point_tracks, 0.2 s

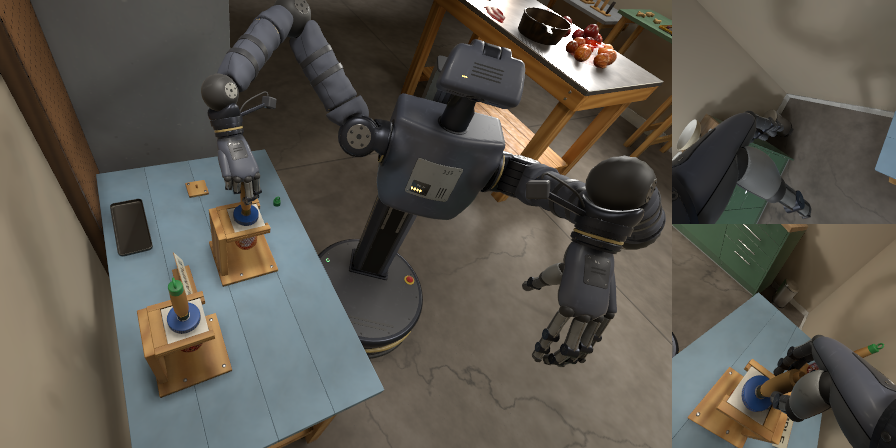R -207 -73 865, -18 62 76, 49 73 -48, 19, tips 14 29 124, 24 62 125, 6 63 125, -10 43 56, -22 42 51. L 304 143 569, -19 62 76, 16 -74 65, 96, tips 15 12 123, 21 -106 124, 4 -106 125, -13 -107 122, -28 -104 102. Base. Camera 915, 19 -62 -76
0: (245.5, 151.5, 0.773)
1: (242.5, 185.7, 0.874)
2: (248.7, 197.2, 0.855)
3: (0.014, 0.029, 0.124)
4: (0.024, 0.062, 0.125)
5: (0.006, 0.063, 0.125)
6: (-0.010, 0.043, 0.056)
7: (-0.022, 0.042, 0.051)
10: (590.4, 276.6, 0.478)
11: (528.1, 284.7, 0.607)
12: (542.6, 354.3, 0.532)
13: (0.015, 0.012, 0.123)
14: (0.021, -0.106, 0.124)
15: (0.004, -0.106, 0.125)
16: (-0.013, -0.107, 0.122)
17: (-0.028, -0.104, 0.102)
base: (0.000, 0.000, 0.000)

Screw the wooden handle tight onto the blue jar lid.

0: (245.4, 151.4, 0.772)
1: (245.5, 187.7, 0.871)
2: (245.5, 195.4, 0.856)
3: (0.016, 0.048, 0.118)
4: (0.022, 0.051, 0.121)
5: (0.005, 0.053, 0.122)
7: (-0.021, 0.042, 0.051)
10: (590.7, 276.9, 0.478)
11: (528.3, 285.0, 0.607)
12: (542.8, 354.6, 0.531)
